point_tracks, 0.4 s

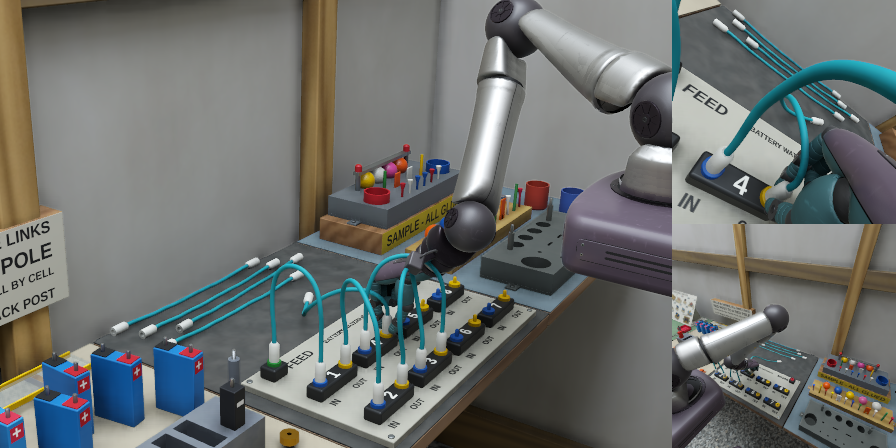R 86 163 1468, -8 92 39, -78 -30 55, 1, tips 18 35 124, 16 58 126, 7 45 63, -11 43 56, -22 42 51. Base. Camera 714, 3 -94 -35
0: (395.0, 256.5, 1.421)
1: (392.4, 324.8, 1.462)
2: (381.9, 320.0, 1.473)
3: (0.018, 0.035, 0.124)
4: (0.016, 0.058, 0.126)
5: (0.007, 0.045, 0.063)
6: (-0.011, 0.043, 0.056)
7: (-0.022, 0.042, 0.051)
base: (0.000, 0.000, 0.000)

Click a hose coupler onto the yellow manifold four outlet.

0: (394.7, 252.6, 1.418)
1: (392.0, 321.1, 1.459)
2: (382.1, 316.8, 1.470)
3: (0.017, 0.048, 0.120)
4: (0.019, 0.041, 0.120)
5: (0.007, 0.045, 0.062)
